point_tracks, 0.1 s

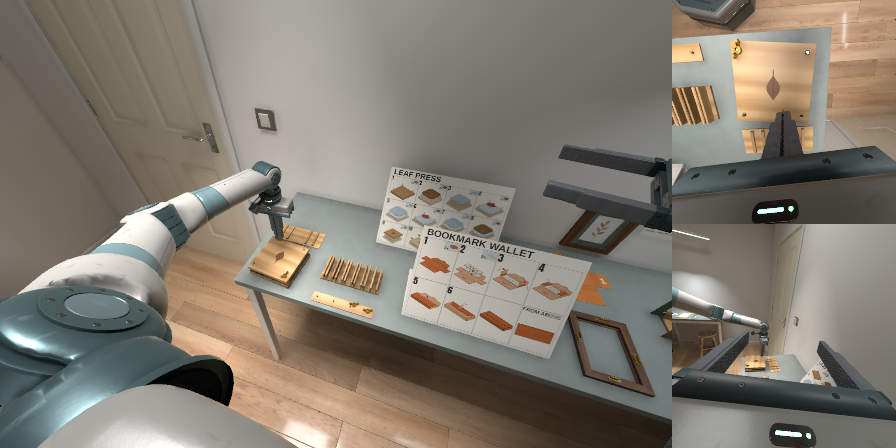R 376 -90 461, -78 -36 51, 62 -55 56, 128. L -205 41 1004, 1 72 70, -97 -16 18, 2. Base. Camera 832, 0 -72 -70
0: (661.5, 190.6, 0.399)
1: (553.1, 190.4, 0.420)
2: (568.5, 150.7, 0.502)
10: (272.8, 209.3, 0.920)
11: (275.4, 233.8, 1.006)
12: (281.1, 234.9, 1.002)
base: (0.000, 0.000, 0.000)

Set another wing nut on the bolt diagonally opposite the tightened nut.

0: (661.4, 190.8, 0.399)
1: (553.2, 190.5, 0.420)
2: (568.5, 150.7, 0.502)
10: (267.1, 206.6, 0.945)
11: (269.9, 230.7, 1.030)
12: (275.2, 231.3, 1.028)
